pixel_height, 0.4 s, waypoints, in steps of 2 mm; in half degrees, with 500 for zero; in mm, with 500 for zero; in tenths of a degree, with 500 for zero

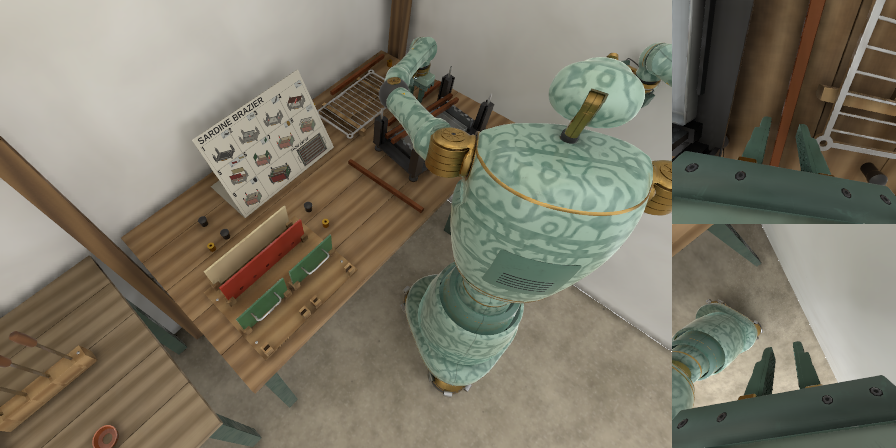R 837 918 928, 0 100 0, 86 0 50, 25. L 267 1075 1223, 0 100 -1, -71 0 71, 34. Base. Camera 1912, -3 85 52, 100 4 0

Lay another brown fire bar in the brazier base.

R615117497 L414100408501500500500 B500500500
